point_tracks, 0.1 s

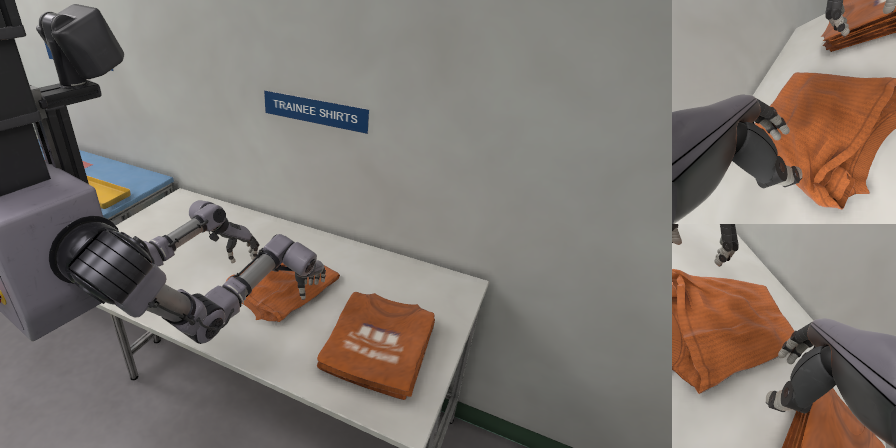R -96 201 1504, 0 83 55, 15 -54 83, 53, tips 15 13 124, 24 81 125, 5 80 126, -14 81 122, -35 81 109. L -320 114 1648, -1 84 54, -92 21 -35, 52, tips 15 -13 125, 24 -80 125, 5 -81 126, -14 -81 122, -35 -81 110. Base. Camera 1900, 2 -85 -53
0: (303.1, 256.7, 1.437)
1: (302.1, 294.9, 1.474)
2: (306.8, 279.7, 1.534)
3: (0.015, 0.013, 0.124)
4: (0.024, 0.081, 0.125)
5: (0.005, 0.080, 0.126)
6: (-0.014, 0.081, 0.122)
7: (-0.035, 0.081, 0.109)
10: (238.5, 226.8, 1.583)
11: (231.5, 258.6, 1.635)
12: (252.1, 253.7, 1.660)
13: (0.015, -0.013, 0.125)
14: (0.024, -0.080, 0.125)
15: (0.005, -0.081, 0.126)
16: (-0.014, -0.081, 0.122)
17: (-0.035, -0.081, 0.110)
base: (0.000, 0.000, 0.000)

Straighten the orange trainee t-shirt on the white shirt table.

0: (303.3, 256.6, 1.438)
1: (302.3, 294.8, 1.474)
2: (307.0, 279.6, 1.534)
6: (-0.014, 0.080, 0.122)
10: (238.7, 226.8, 1.583)
11: (231.7, 258.5, 1.635)
12: (252.2, 253.6, 1.660)
14: (0.023, -0.081, 0.125)
15: (0.005, -0.081, 0.125)
17: (-0.035, -0.080, 0.110)
base: (-0.020, 0.033, -0.025)
